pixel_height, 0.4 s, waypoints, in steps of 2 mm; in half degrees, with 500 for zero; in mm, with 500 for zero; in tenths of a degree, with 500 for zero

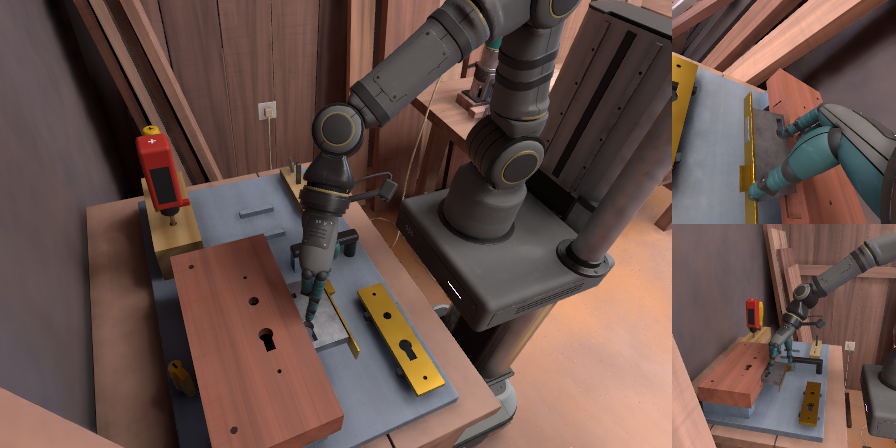R 7 469 352, -2 100 -2, -24 -3 -97, 48, tips 14 -3 105, 13 77 107, 5 38 53. Base. Camera 1420, 5 69 72, 100 -7 0

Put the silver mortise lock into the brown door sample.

R330299483464517512506t499496499i500507498m500499508 B500500500
